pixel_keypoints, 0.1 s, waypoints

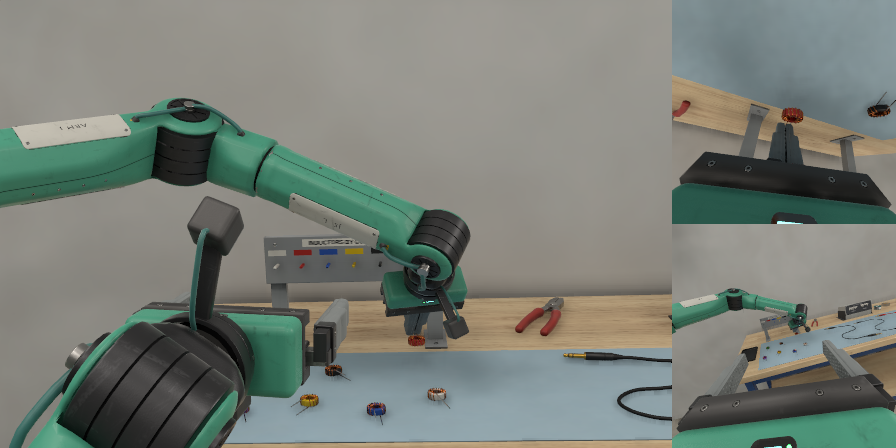R -57 67 666, 20 -15 97, 98 3 -20, 110. L 115 151 1310, -8 60 80, -98 9 -16, 0. Camera 485, -4 -98 -21

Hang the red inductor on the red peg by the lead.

R370699500344623500508634500 L586572497561649490576645493
